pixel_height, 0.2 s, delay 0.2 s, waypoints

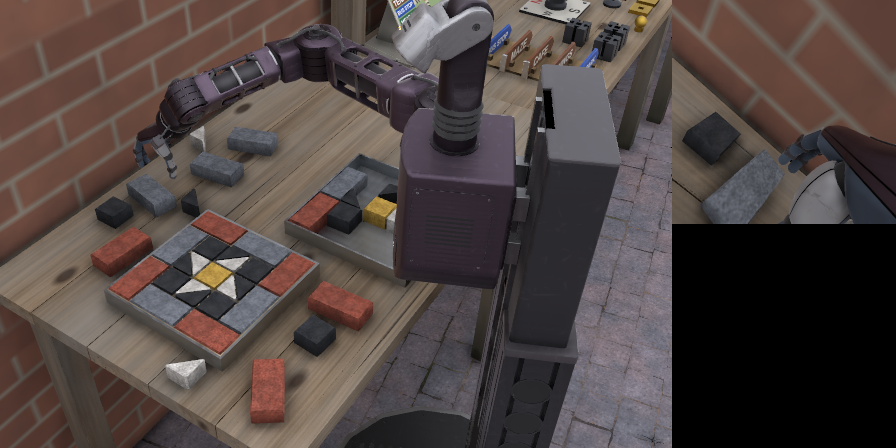R -349 906 1223, 0 100 0, -83 0 56, 64, tips 13 1 104, 20 77 105, 5 77 105, -8 34 55, -18 33 50. Base. Camera 1002, 0 65 76, 100 0 0

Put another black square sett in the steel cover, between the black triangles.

R113185078500507500500t500500500i500501500m500500500r500500499l500500499 B500500500
